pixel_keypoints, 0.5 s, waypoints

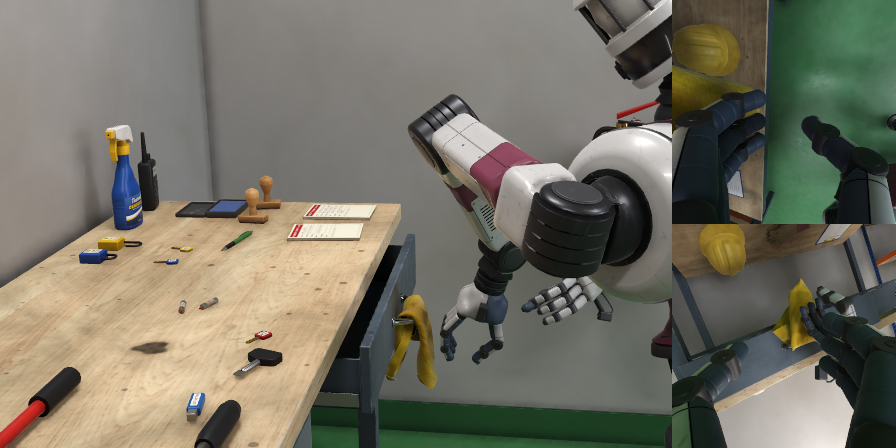R 406 169 1910, -87 47 -15, 15 -3 -99, 68, tips 0 -43 145, 23 42 147, 0 42 147, -23 42 147. L 247 243 1812, -24 86 45, 94 31 -10, 33, tips 0 26 145, 23 -25 147, 0 -25 147, -23 -24 147. Camera 1451, -4 -96 -27

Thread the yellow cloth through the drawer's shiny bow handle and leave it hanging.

R748581500691621501708626498t500499500i500500500m500500500r500500500 L677555478677646477637627478t500513500i500487500m500487500r500487500
